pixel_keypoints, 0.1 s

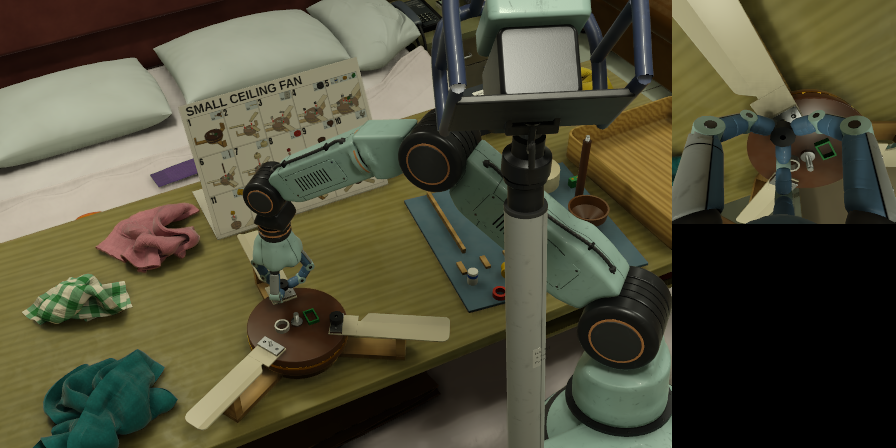R -103 126 1706, 5 75 66, 80 37 -48, 20, tips 0 -19 132, 16 8 132, -15 8 132. Base. Camera 1290, -6 -76 -65

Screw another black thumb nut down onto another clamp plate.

R440531502441595500451603504t500506497i491494494m509495495 B500500500
